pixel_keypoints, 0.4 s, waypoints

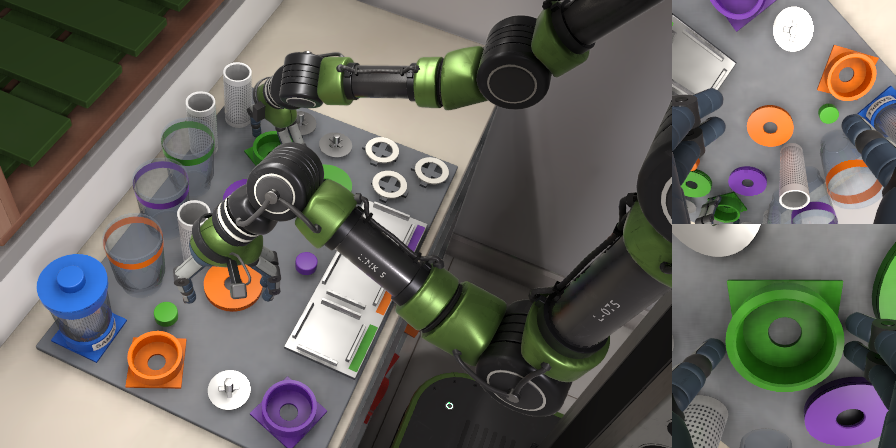R -117 -145 1441, -8 59 80, 66 64 -40, 89, tips 0 -54 146, 12 53 146, -12 53 146. L -147 90 1041, -9 59 80, -98 10 -18, 88, tips 0 53 146, 12 -52 147, -12 -52 147. Base. Camera 1918, 9 -59 -80

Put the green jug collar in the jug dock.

R438315500419356501456410499t500500501i500500501m500500501 L390521500t500501500i500499500m500499500 B500500500
